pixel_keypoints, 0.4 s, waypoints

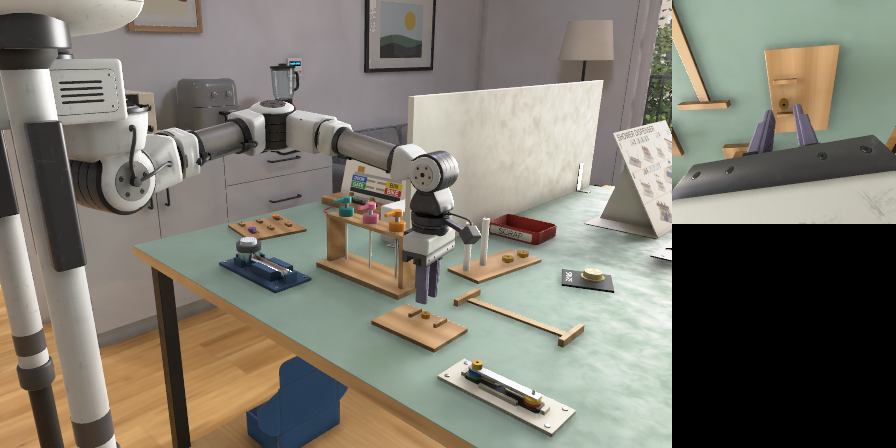R 164 125 967, 0 96 29, -60 23 -77, 27. Base. Camera 1317, -1 -95 -30

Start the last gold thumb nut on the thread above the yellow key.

R592535510594619510583633510 B500500500
